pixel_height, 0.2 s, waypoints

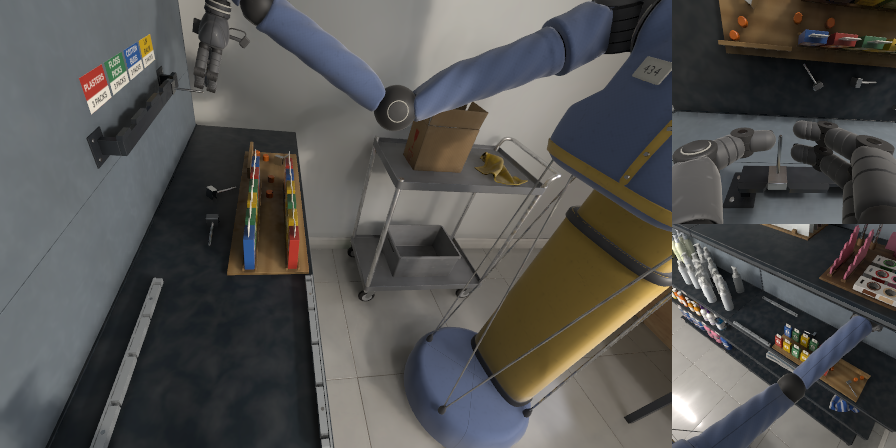R -313 302 903, -22 97 -8, 17 -5 -98, 18, tips 0 -21 159, 15 20 160, -15 19 160. Base. Camera 583, 9 63 77, 99 -14 0

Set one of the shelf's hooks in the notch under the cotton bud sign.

R221097261503490511500i500500500m500500500 B500500500
